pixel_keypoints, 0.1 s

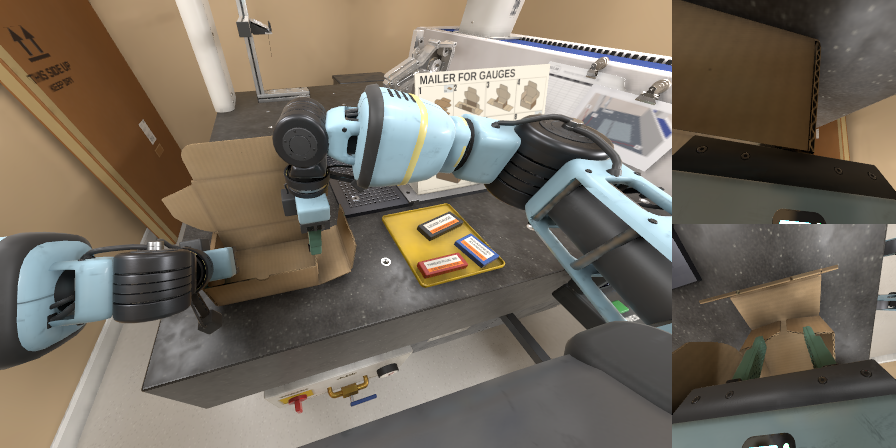R -45 25 445, -1 70 71, 23 70 -68, 53. L -240 74 460, -16 4 99, -97 17 -17, 9. Base. Head -14 46. Camera 400, 0 -70 -71

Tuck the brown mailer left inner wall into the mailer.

R472446506474498508481542499 L360573532380560525392557523 B500500500 E499500
